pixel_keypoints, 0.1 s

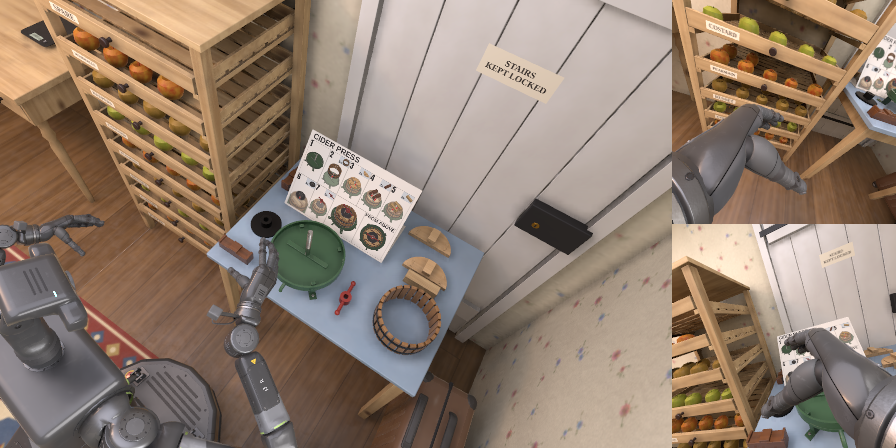R -231 86 1053, -42 -58 70, 76 -64 -7, 96, tips 15 -12 123, 21 106 124, 4 106 125, -13 107 122, -28 104 102. L -793 43 1295, 73 49 48, -18 81 -55, 96, tips 15 12 123, 21 -106 124, 4 -106 125, -13 -107 122, -28 -104 102. Base. Camera 1225, 13 -54 -83

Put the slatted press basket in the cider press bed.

R425597534391568514428535540t500500500r500500500 L216491500246541500265497500
